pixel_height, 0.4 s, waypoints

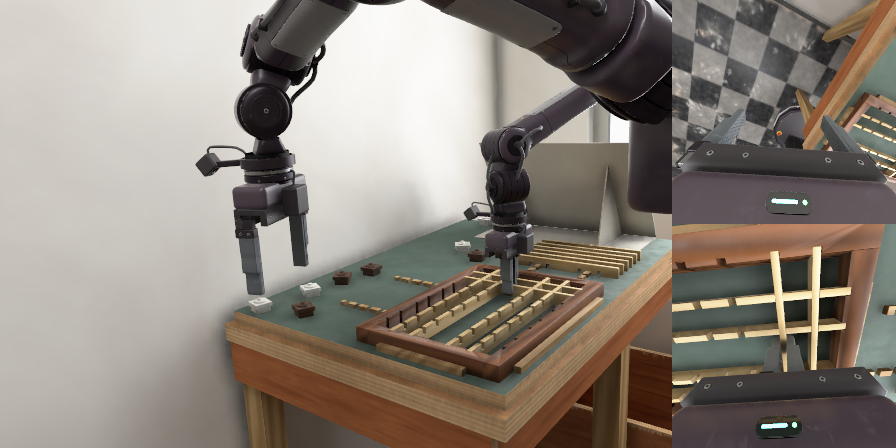R 321 413 1144, 0 100 0, 68 0 74, 7. L -92 225 751, 0 100 0, 41 0 91, 110. Base. Camera 462, -2 22 98, 100 8 0

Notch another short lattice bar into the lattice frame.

R508283053500500501515 L278269236500500500500 B500500500
